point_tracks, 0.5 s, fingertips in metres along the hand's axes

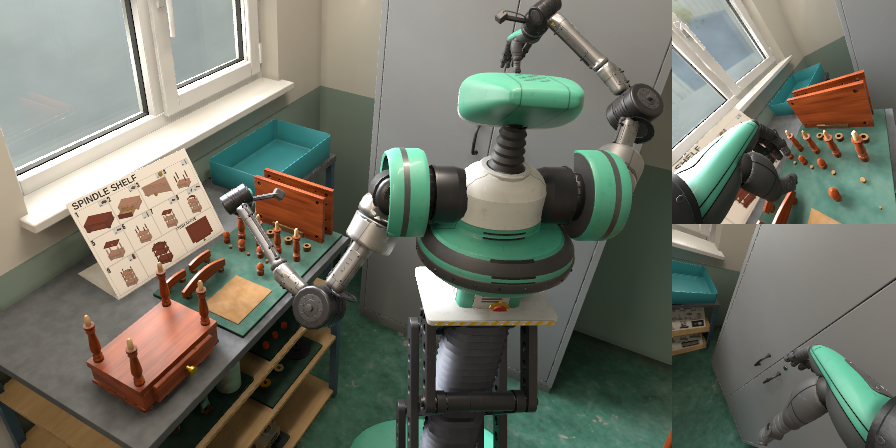R 493 -433 1607, -4 82 57, -4 -57 82, 96, tips 15 -12 123, 21 106 124, 4 106 125, -13 107 122, -28 104 102. L -239 -16 1569, 1 64 77, 20 75 -63, 28, tips 15 -26 124, 21 -68 125, 4 -69 125, -12 -69 122, -28 -71 110. Base. Camera 1112, 3 -82 -57
0: (518.7, 26.3, 1.539)
1: (515.6, 77.0, 1.560)
2: (503.6, 62.7, 1.655)
3 thumb: (0.015, -0.012, 0.123)
4 index: (0.021, 0.106, 0.124)
5 middle: (0.004, 0.106, 0.125)
6 ring: (-0.013, 0.107, 0.122)
7 little: (-0.028, 0.104, 0.102)
10: (242.3, 187.4, 1.477)
11: (249.3, 223.8, 1.554)
12: (247.5, 210.9, 1.584)
13 thumb: (0.015, -0.026, 0.124)
14 index: (0.021, -0.068, 0.125)
15 middle: (0.004, -0.069, 0.125)
16 ring: (-0.012, -0.069, 0.122)
17 little: (-0.028, -0.071, 0.110)
base: (0.000, 0.000, 0.000)

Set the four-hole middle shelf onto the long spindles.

0: (518.7, 26.3, 1.540)
1: (515.6, 77.0, 1.560)
2: (503.6, 62.8, 1.655)
10: (251.4, 162.3, 1.576)
11: (258.2, 198.3, 1.651)
12: (261.2, 186.6, 1.682)
14 index: (0.021, -0.069, 0.125)
16 ring: (-0.012, -0.070, 0.122)
17 little: (-0.028, -0.070, 0.110)
base: (0.000, 0.000, -0.001)
